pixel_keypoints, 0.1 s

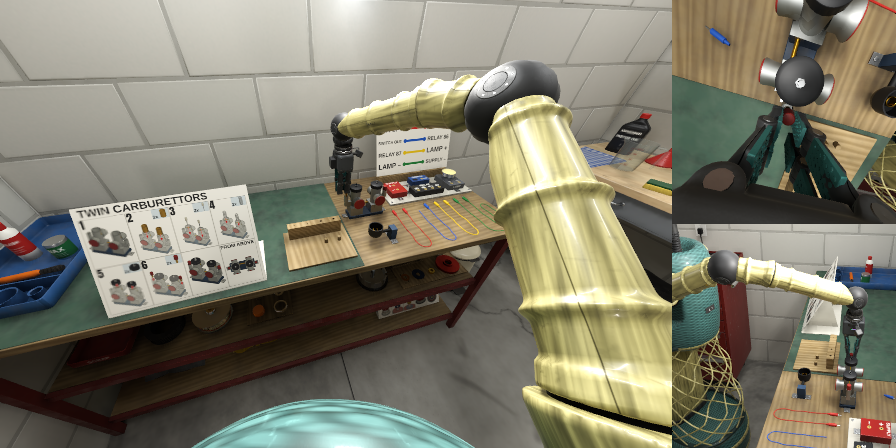R 26 -142 891, 0 77 64, 28 61 -74, 14. Camera 591, 0 -78 -63

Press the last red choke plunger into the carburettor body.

R506405507504446501507450511
